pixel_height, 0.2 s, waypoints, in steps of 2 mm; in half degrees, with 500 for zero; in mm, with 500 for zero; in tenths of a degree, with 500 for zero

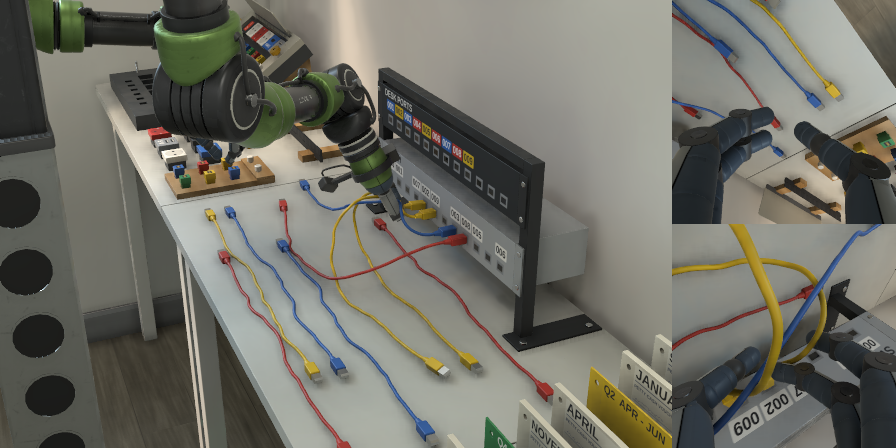R 70 626 1382, 28 77 57, -35 -47 81, 24, tips 0 -30 145, 12 27 146, -12 -5 136. L -210 576 1491, 24 96 14, -85 14 50, 18, tips 0 18 146, 12 -17 146, -12 -17 147. Base. Camera 1527, -1 43 90, 100 3 0

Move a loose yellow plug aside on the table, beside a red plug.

R383186459502498499576t500476498i500524499m500585503 L222151476500500500499t500501500i500500500m500500500 B500500500
